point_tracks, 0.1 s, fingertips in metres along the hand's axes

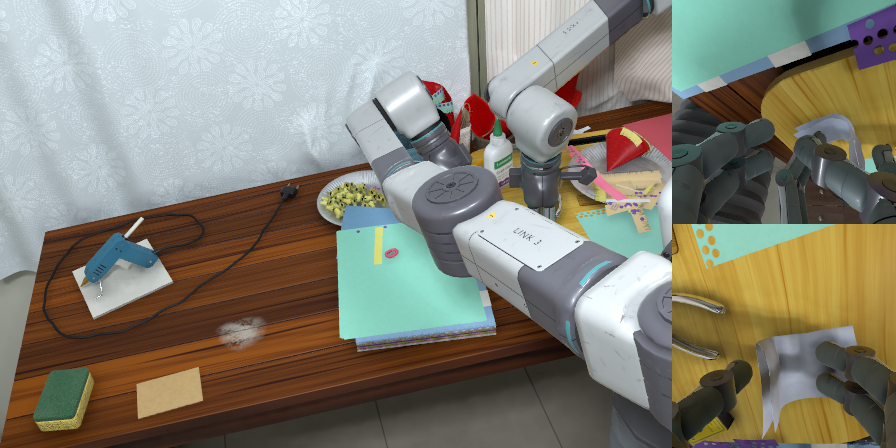R 333 1 1300, 16 64 75, -6 77 -64, 43, tips 0 -30 146, 12 29 147, -12 30 146. L 241 -3 1267, 56 81 17, 51 -49 71, 13, tips 0 16 146, 12 -15 146, -12 -15 146. Camera 917, -14 -77 -62
0: (538.8, 174.0, 1.209)
1: (534.1, 209.2, 1.320)
2: (537.9, 238.4, 1.280)
3 thumb: (0.000, -0.030, 0.146)
4 index: (0.012, 0.029, 0.147)
5 middle: (-0.012, 0.030, 0.146)
10: (444.1, 159.8, 1.247)
11: (488.0, 216.0, 1.278)
12: (480.3, 226.2, 1.255)
13 thumb: (0.000, 0.016, 0.146)
14 index: (0.012, -0.015, 0.146)
15 middle: (-0.012, -0.015, 0.146)

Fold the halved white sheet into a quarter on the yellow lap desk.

0: (538.6, 178.0, 1.203)
1: (531.8, 210.2, 1.317)
2: (537.7, 241.9, 1.276)
3 thumb: (0.000, -0.032, 0.146)
4 index: (0.012, 0.031, 0.147)
5 middle: (-0.012, 0.031, 0.146)
10: (444.0, 159.9, 1.247)
11: (488.0, 216.0, 1.278)
12: (480.2, 226.4, 1.254)
13 thumb: (0.000, 0.016, 0.145)
